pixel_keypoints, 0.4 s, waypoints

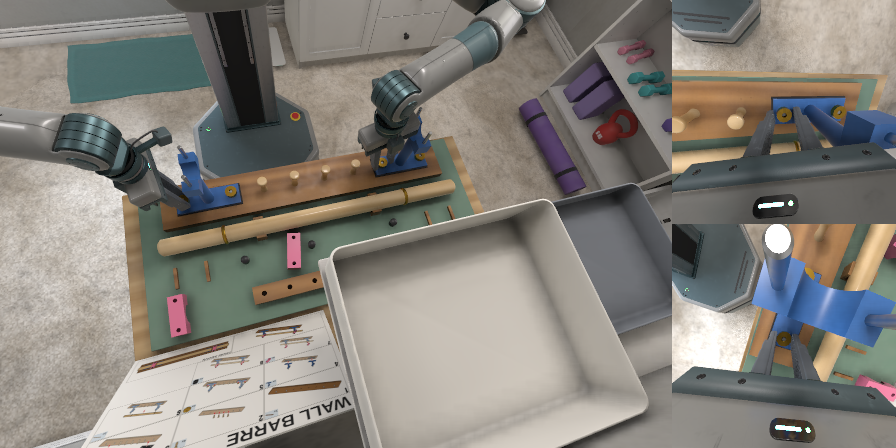R -366 -58 721, 5 26 96, 44 86 -26, 26. L 123 -167 814, 5 26 96, 91 -42 6, 35. Base. Camera 772, 11 -30 -95

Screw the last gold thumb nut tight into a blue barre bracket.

R312431501344456497346467506 L550369500545391506545419493 B500500500
